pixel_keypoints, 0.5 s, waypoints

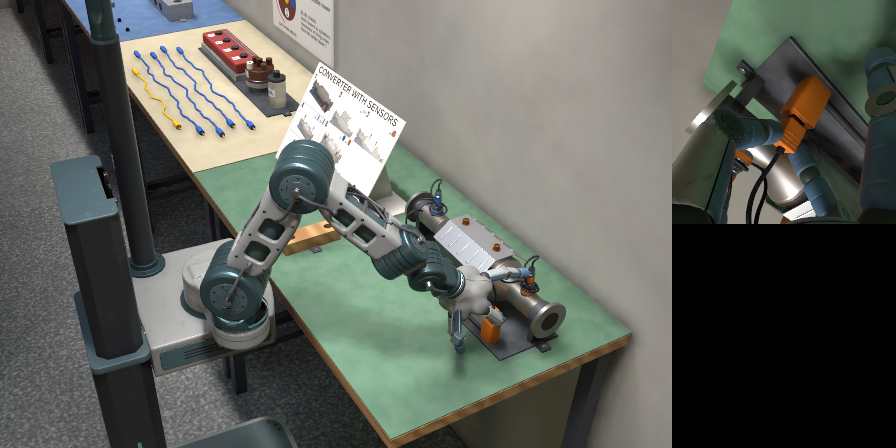R 313 175 1555, 60 38 70, -50 -51 70, 14, tips 0 -14 156, 99 0 156, 0 19 158, -99 0 155. Base. Camera 1118, 0 -82 -57

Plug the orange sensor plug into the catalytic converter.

R624606506656639509650631502t500529480i500500500m500454462r501500500 B500500500
